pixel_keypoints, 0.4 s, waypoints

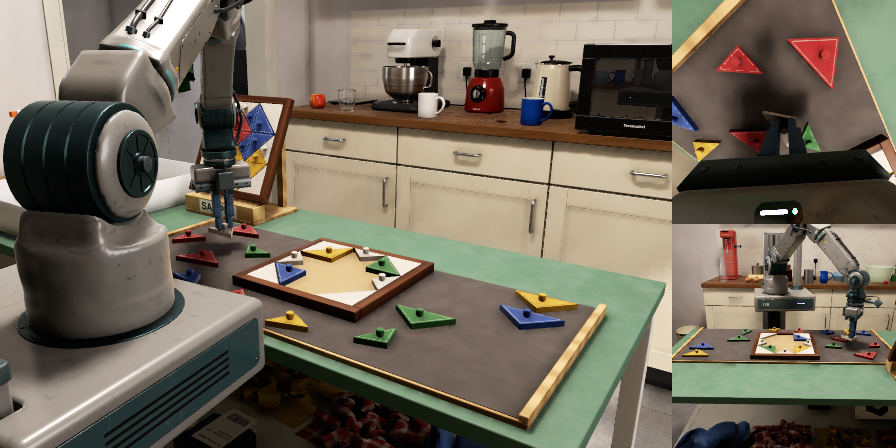R -229 -3 1230, 1 95 30, 91 -13 38, 11. Base. Camera 423, 0 -96 -29

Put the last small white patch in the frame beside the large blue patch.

R418416403416512406426510404 B500500500
